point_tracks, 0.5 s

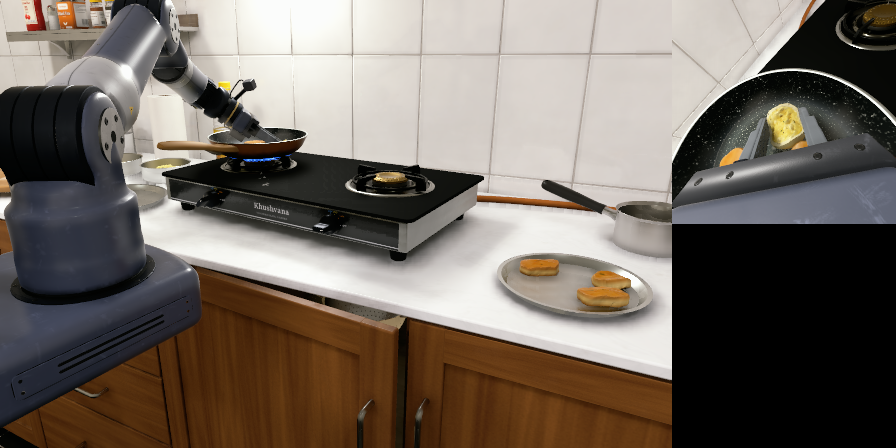R -145 -198 1294, 79 50 36, 22 32 -92, 43. Base. Camera 1242, -1 -95 -33
0: (235.3, 115.2, 1.251)
1: (275.2, 140.8, 1.324)
2: (278.3, 145.3, 1.265)
base: (0.000, 0.000, 0.000)

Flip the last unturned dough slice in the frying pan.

0: (235.5, 98.2, 1.240)
1: (277.5, 121.9, 1.311)
2: (275.8, 133.0, 1.260)
